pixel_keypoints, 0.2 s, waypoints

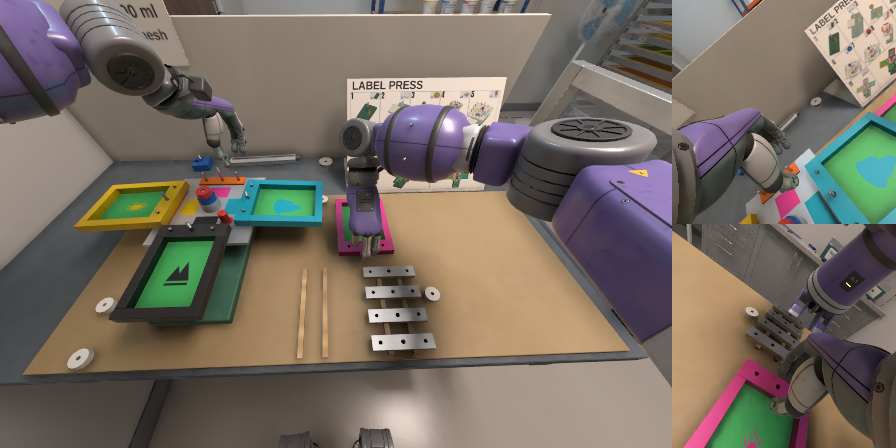R 69 40 515, 0 61 79, 3 79 -61, 37, tips 15 21 124, 24 73 125, 6 73 125, -10 40 66. L -215 -146 463, -1 64 77, -14 76 -64, 38, tips 15 -20 125, 24 -74 125, 6 -74 126, -10 -41 66. Base. Head -3 50. Camera 464, 0 -65 -76

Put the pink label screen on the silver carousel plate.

R542456471535497481533531471t500498500i500501500m500501500r500500500 L401316486414423484426395493t500500500i500500500m500500500r500500500
